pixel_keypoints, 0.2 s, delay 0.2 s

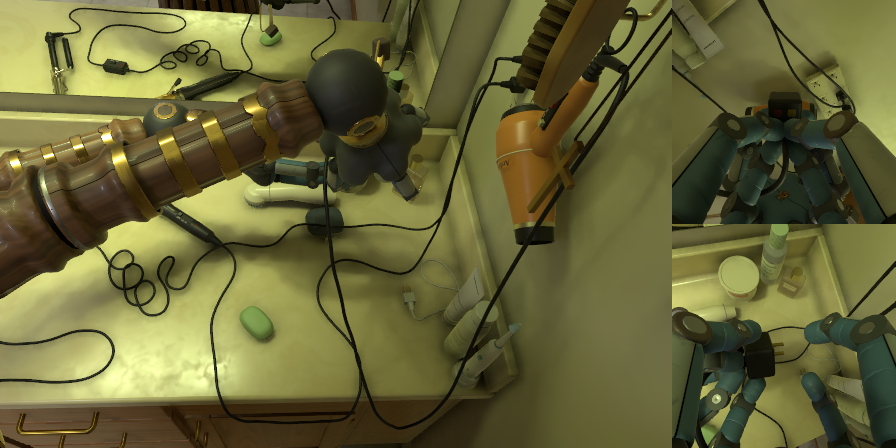R 71 -103 737, 21 9 97, 56 80 -20, 67, tips 0 -45 179, 42 0 179, 0 42 179, -46 2 180. L 16 -106 754, 99 16 1, 10 -63 77, 3, tips 0 12 176, 11 0 175, 0 -11 175, -12 0 175. Base. Camera 852, 10 -56 -82

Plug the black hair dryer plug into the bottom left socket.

R533369495527366496562434495t500499500i503500500m500503500r500498499 L435380500510394497509403502t500481487i472500480m500528480r528500480 B500500500
